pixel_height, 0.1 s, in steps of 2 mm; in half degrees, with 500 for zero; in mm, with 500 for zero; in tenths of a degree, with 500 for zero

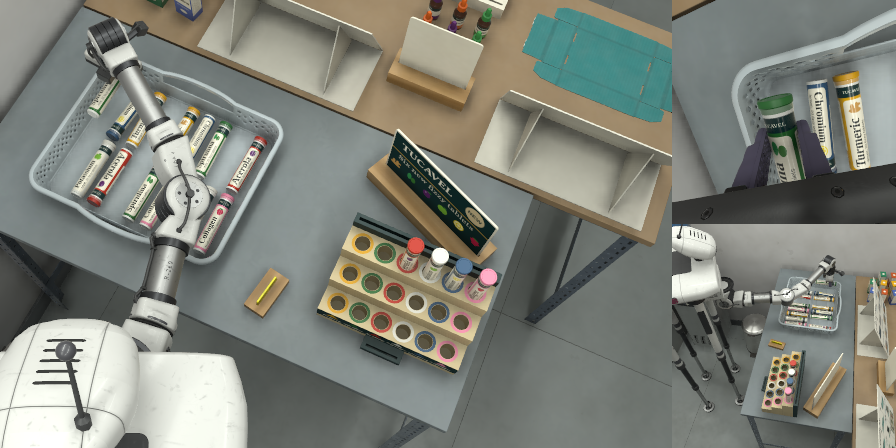R -384 1527 947, -13 97 21, 89 20 -41, 28. Base. Camera 2494, 7 93 37, 100 -7 0

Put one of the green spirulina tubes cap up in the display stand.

R123071508498493506472 B500500500
